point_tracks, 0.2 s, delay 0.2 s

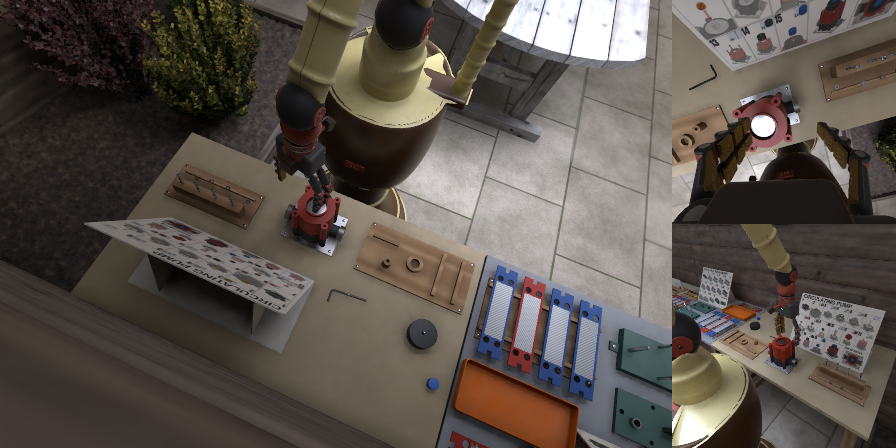R -82 -81 891, -8 43 90, -78 -58 21, 103. Base. Camera 1756, 8 -42 -91
0: (299.8, 158.8, 0.783)
1: (320.3, 203.6, 0.878)
2: (280.1, 173.9, 0.903)
base: (0.000, 0.000, 0.000)

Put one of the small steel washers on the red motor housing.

0: (253.9, 150.2, 0.824)
1: (262.1, 192.6, 0.918)
2: (256.2, 166.0, 0.947)
